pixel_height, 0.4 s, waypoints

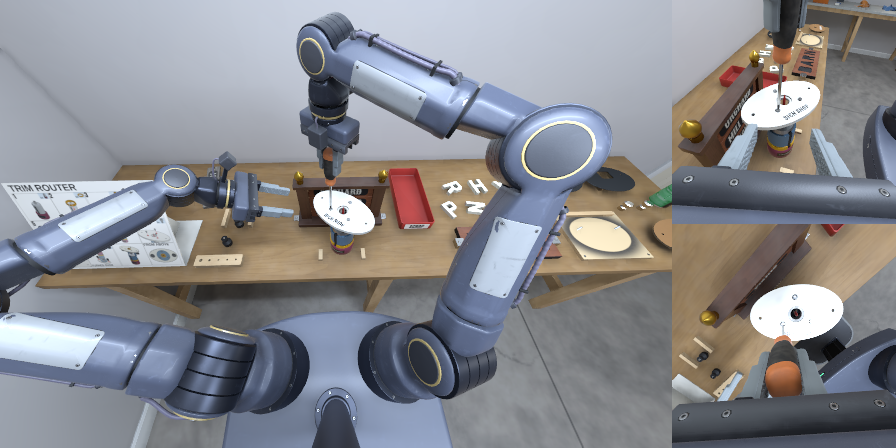R -13 353 393, 0 100 0, 79 0 -61, 29. L -125 437 357, 86 47 21, 23 1 -97, 60. Base. Head -3 56. Camera 727, 0 83 55, 100 0 0

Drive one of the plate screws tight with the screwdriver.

R330165373500403500471 L285201290 B500500500
